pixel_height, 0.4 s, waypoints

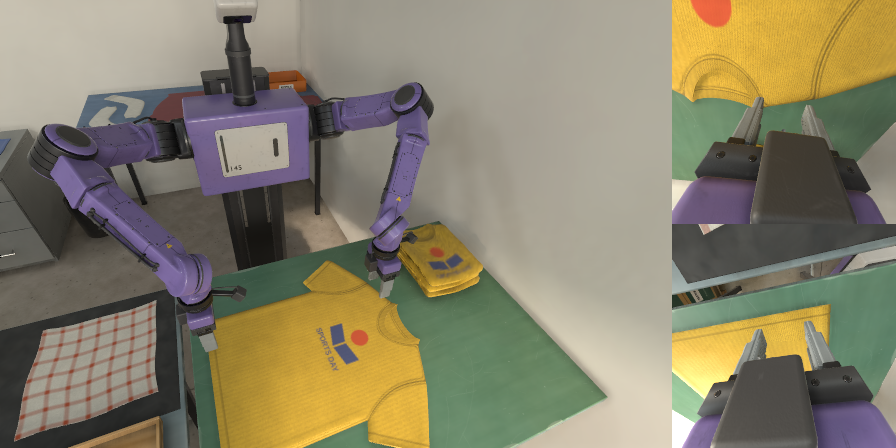R -272 732 458, 0 100 0, -36 0 93, 56. L 144 732 621, 0 100 0, -36 0 93, 56. Base. Camera 789, 2 64 77, 100 -4 0

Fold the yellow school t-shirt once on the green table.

R213342015 L375294015 B500500500
